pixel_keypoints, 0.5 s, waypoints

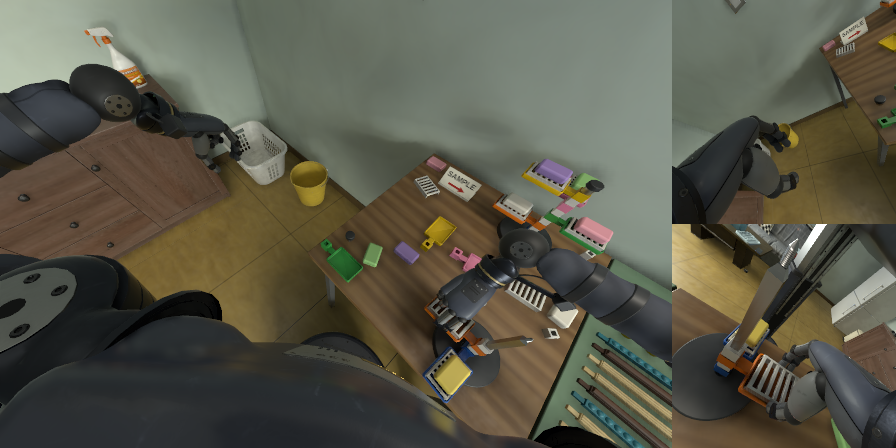R 279 216 541, 2 55 84, -79 52 -32, 54, tips 16 12 125, 24 81 125, 6 81 125, -10 43 56, -22 42 51. L -263 -150 534, 0 54 84, -54 70 -46, 39, tips 15 -20 124, 24 -74 126, 6 -73 125, -10 -40 66, -21 -39 59. Base. Head 18 57. Camera 1468, 0 -54 -84

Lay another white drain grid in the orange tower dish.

R638612502624616504603648499t500497500i500505500m500504500r500500500l500500500 L363333498381415502397396495t500500500i500501500m500500500r500500500l499500500 B500500500
